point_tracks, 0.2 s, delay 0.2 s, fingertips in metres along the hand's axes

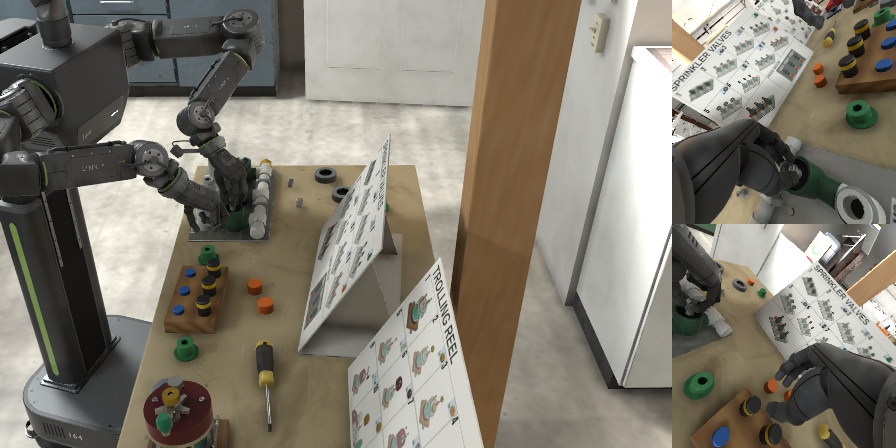R -264 4 1483, -1 82 57, 98 -11 17, 27, tips 12 20 105, 20 59 105, 6 59 105, -9 34 56, -18 33 50. L -244 -57 1695, 0 83 56, -84 -31 45, 10, tips 12 -28 104, 19 -49 104, 4 -52 105, -8 -36 47, -18 -35 43. Base. Camera 995, 1 -83 -56
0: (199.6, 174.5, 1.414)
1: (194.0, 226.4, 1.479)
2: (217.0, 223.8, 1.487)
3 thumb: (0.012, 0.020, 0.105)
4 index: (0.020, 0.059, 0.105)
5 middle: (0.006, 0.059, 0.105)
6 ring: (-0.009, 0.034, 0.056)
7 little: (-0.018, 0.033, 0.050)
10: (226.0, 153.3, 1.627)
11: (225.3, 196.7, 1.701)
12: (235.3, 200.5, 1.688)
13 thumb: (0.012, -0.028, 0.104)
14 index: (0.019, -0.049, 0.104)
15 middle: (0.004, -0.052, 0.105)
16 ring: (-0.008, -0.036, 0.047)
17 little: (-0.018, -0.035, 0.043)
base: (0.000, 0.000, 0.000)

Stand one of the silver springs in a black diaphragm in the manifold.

0: (199.7, 174.5, 1.415)
1: (194.0, 226.4, 1.479)
2: (217.1, 223.8, 1.487)
7 little: (-0.017, 0.033, 0.050)
10: (226.6, 157.8, 1.634)
11: (227.5, 201.5, 1.706)
12: (234.1, 204.0, 1.697)
13 thumb: (0.012, -0.035, 0.102)
14 index: (0.019, -0.047, 0.104)
15 middle: (0.005, -0.045, 0.102)
16 ring: (-0.008, -0.035, 0.047)
